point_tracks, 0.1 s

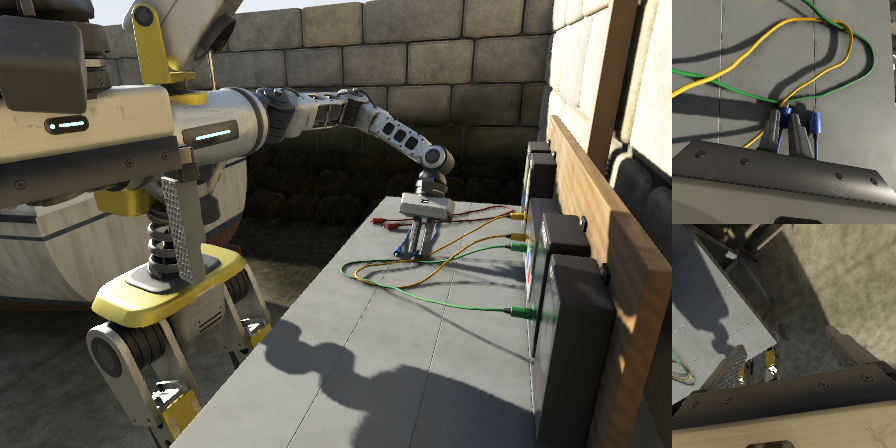R -143 46 256, 4 93 36, -66 30 -69, 110. L 184 58 948, -23 97 -8, -84 -16 52, 13. Base. Camera 422, -4 -93 -36
0: (42.4, 93.6, 0.213)
1: (195.3, 261.2, 0.301)
2: (-35.5, 354.0, 0.212)
10: (428.2, 197.0, 0.957)
11: (410.0, 247.3, 0.956)
12: (424.0, 250.1, 0.939)
base: (0.000, 0.000, 0.000)

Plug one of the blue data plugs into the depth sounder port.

0: (43.0, 92.5, 0.213)
1: (195.7, 260.4, 0.301)
2: (-35.0, 352.8, 0.212)
10: (428.1, 193.1, 0.955)
11: (412.4, 244.0, 0.951)
12: (420.9, 245.7, 0.940)
